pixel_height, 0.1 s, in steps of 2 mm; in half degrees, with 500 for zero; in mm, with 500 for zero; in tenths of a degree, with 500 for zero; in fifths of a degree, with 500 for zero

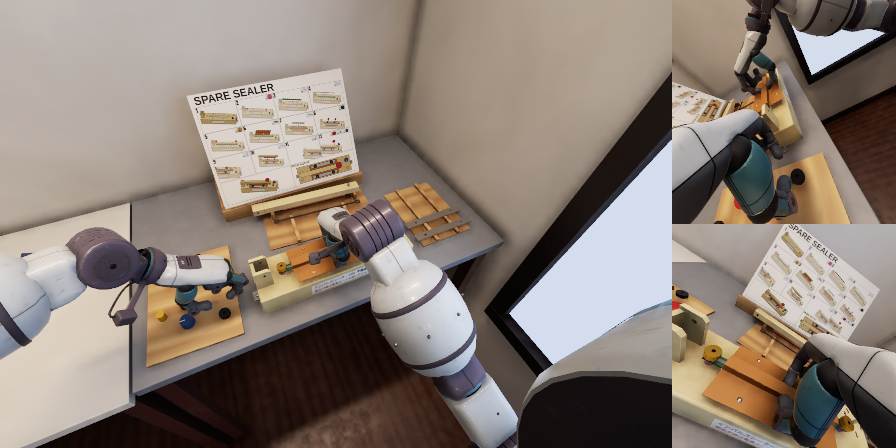R -7 604 448, -3 100 7, -34 -7 94, 5, tips 25 39 133, 27 75 135, 9 56 79. L -254 620 323, 1 100 -1, -85 0 -53, 16, tips 24 -33 133, 26 -84 135, 9 -54 93. Base. Head -24 48. Camera 1496, 0 75 66, 100 0 0

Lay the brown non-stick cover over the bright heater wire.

R332251444500500500495t501506498i501493497m500500500 L219300438500500500501t500501500i500500499m500500500 B500500500
